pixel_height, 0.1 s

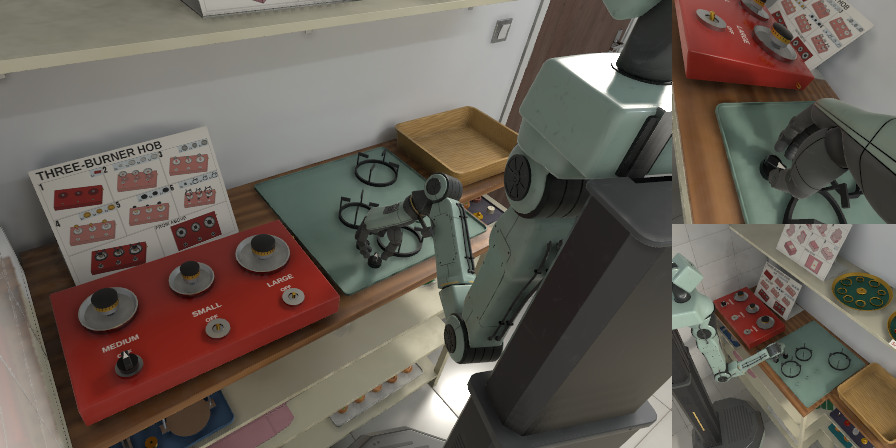R 184 864 897, 0 100 -1, -96 0 28, 26, tips 19 33 149, 30 79 150, 8 79 150, -13 48 80. Base. Camera 909, 6 65 76, 100 -9 0

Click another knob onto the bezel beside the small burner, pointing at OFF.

R375253037500500500501t500499500i500500500m500500500r500500500
